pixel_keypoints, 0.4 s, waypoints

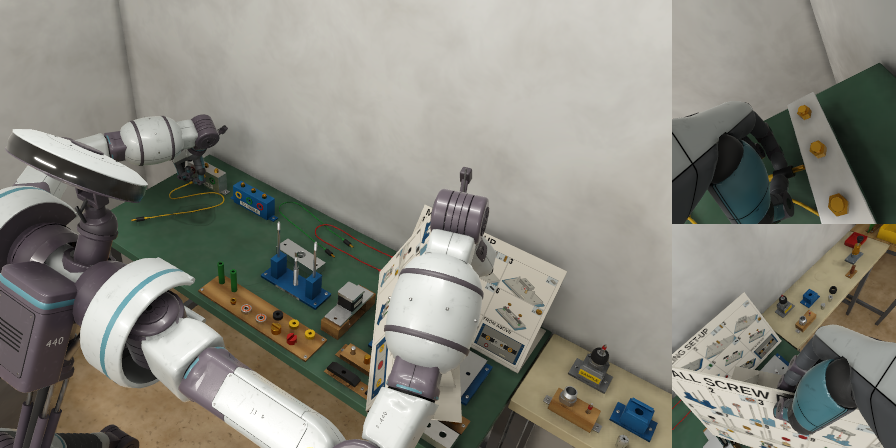R 223 74 1300, -39 21 89, 83 50 25, 0, tips 21 50 152, 29 66 153, 6 67 154. L -490 -138 2207, 9 83 54, 89 18 -42, 0, tips 22 -45 132, 28 -70 135, 9 -56 79. Base. Camera 2150, 6 -77 -63

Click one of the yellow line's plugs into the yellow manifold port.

R643537500604549499612556500t509541478i500472485m501483491 L352389500362436500357435500t505480489i503520487m500500500 B500500500
